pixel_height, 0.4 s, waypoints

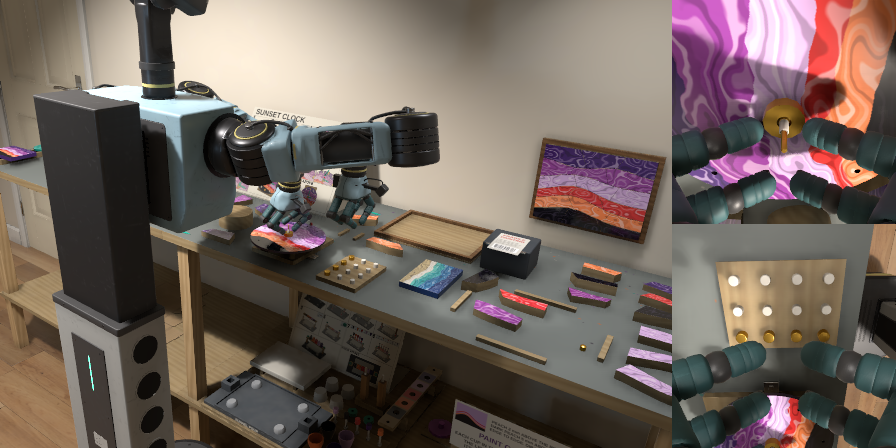R 55 523 1269, 0 100 0, -57 0 -82, 19, tips 19 -18 110, 19 17 109, -19 17 109, -19 -17 109. L -117 606 1422, -11 99 13, -78 0 -62, 21, tips 19 18 109, 19 -19 109, -19 -13 106, -19 12 106. Base. Camera 649, 1 38 93, 100 -4 0

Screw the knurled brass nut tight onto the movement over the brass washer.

R350227126500500500499t500499500i500501500m500500500r500500500 L279234043500381501499t500501500i500501500m500495503r500505502 B500500500
